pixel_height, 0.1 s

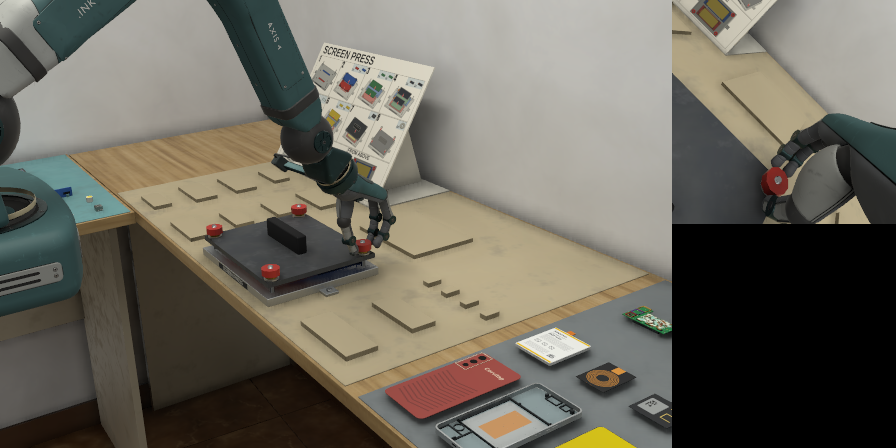R 26 513 1230, -1 100 5, 79 -2 61, 29, tips 12 25 124, 25 69 126, 7 69 123. Base. Camera 568, -1 36 93, 100 3 0

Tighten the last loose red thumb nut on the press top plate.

R361241056479458476501t502499500i500502500m500499501 B500500500
